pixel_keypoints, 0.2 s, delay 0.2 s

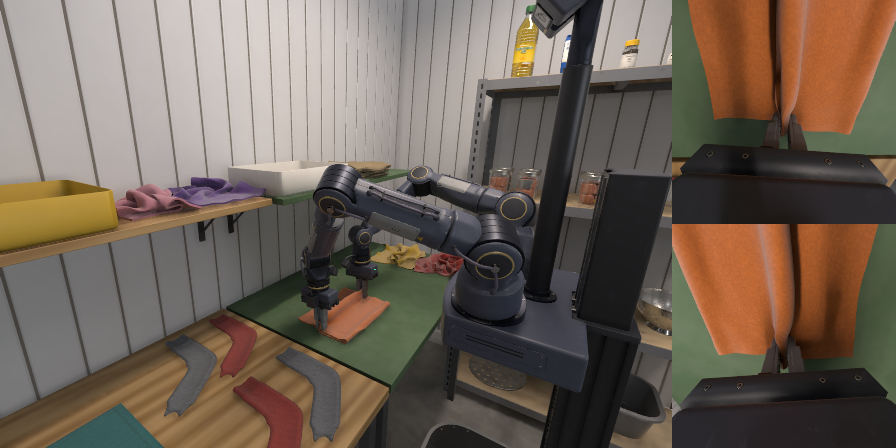R 99 259 1187, 6 97 22, -81 -8 58, 9. L -44 312 994, 6 97 22, 80 9 -59, 9. Base. Camera 585, 1 -96 -27

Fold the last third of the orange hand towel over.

R529543481527588496523586490 L487579477486632493481628487 B500500500
